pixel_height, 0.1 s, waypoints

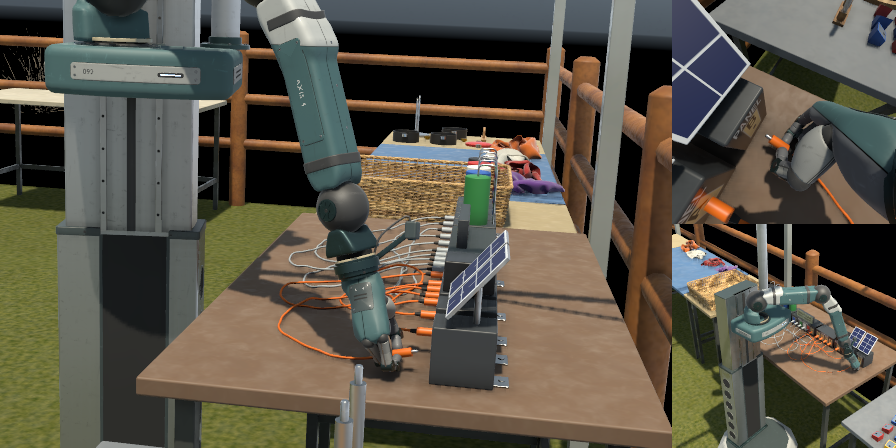R 112 482 1343, 45 81 38, -14 48 -87, 0, tips 18 36 105, 19 56 107, 7 45 63. Base. Camera 498, 1 21 98, 100 -4 0

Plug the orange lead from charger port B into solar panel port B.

R399358018502498505501t503521487i505479485m500500500 B500500500
